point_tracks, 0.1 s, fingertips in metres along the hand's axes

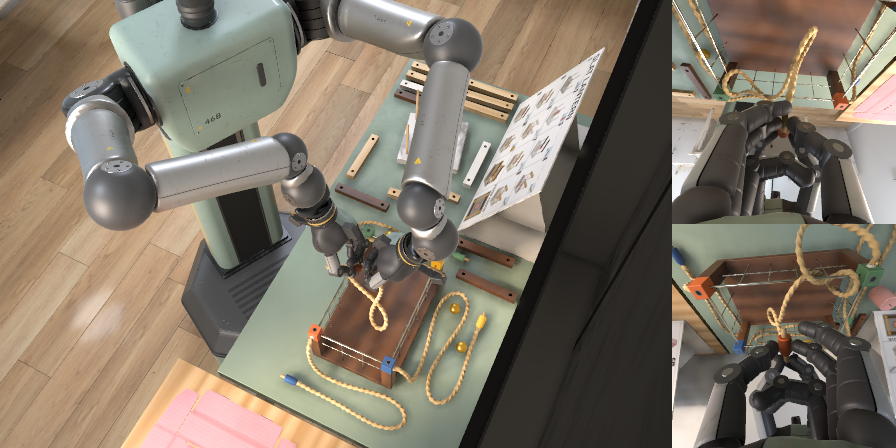R 34 78 1398, 39 62 69, 44 -78 45, 13, tips 0 -15 146, 23 24 147, 0 16 147, -23 -21 97. L 71 90 1390, -39 29 87, -44 78 -45, 3, tips 0 12 146, 23 -1 142, 0 -9 146, -23 22 98. Base. Camera 1442, -6 -52 -85
0: (328.2, 225.1, 1.316)
1: (348.8, 269.9, 1.391)
2: (356.1, 256.3, 1.406)
3 thumb: (0.000, -0.015, 0.146)
4 index: (0.023, 0.024, 0.147)
5 middle: (0.000, 0.016, 0.147)
6 ring: (-0.023, -0.021, 0.097)
10: (401.5, 254.1, 1.285)
11: (369.4, 274.6, 1.384)
12: (374.4, 264.8, 1.395)
13 thumb: (0.000, 0.012, 0.146)
14 index: (0.023, -0.001, 0.142)
15 middle: (0.000, -0.009, 0.146)
16 ring: (-0.023, 0.022, 0.098)
base: (0.000, 0.000, 0.000)

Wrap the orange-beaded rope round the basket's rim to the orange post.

0: (328.3, 225.1, 1.316)
1: (347.7, 272.2, 1.388)
2: (357.4, 254.1, 1.408)
3 thumb: (0.000, -0.020, 0.144)
4 index: (0.023, 0.025, 0.147)
5 middle: (0.000, 0.021, 0.146)
6 ring: (-0.023, -0.021, 0.098)
10: (401.4, 254.1, 1.285)
11: (369.7, 273.9, 1.385)
12: (374.0, 265.5, 1.394)
13 thumb: (0.000, 0.009, 0.145)
14 index: (0.023, 0.000, 0.141)
15 middle: (0.000, -0.004, 0.144)
